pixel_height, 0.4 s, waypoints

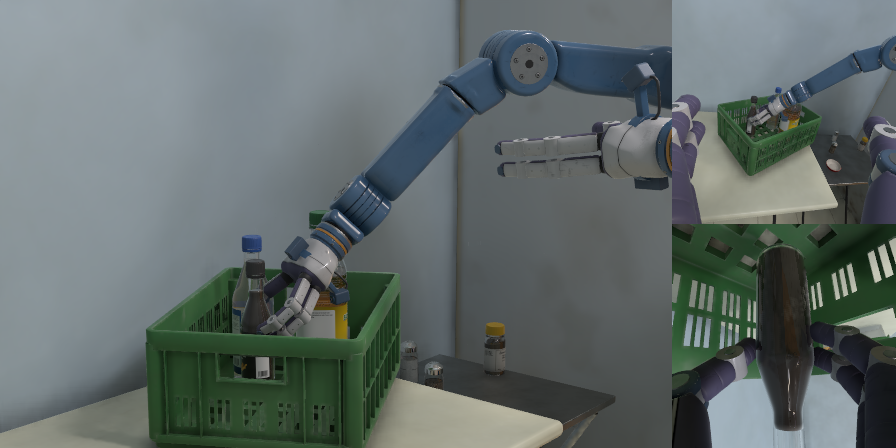R -110 427 1507, -62 67 -42, 55 -1 -83, 39, tips 0 -28 145, 12 27 146, -12 28 146. L 238 133 1175, -59 6 80, 79 -14 60, 126, tips 0 75 145, 12 -74 147, -12 -74 147. Camera 716, 0 18 98, 100 1 0

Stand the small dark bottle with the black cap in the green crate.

R259355244500501500485t500519494i500485496m500484496 L558143583500499500500
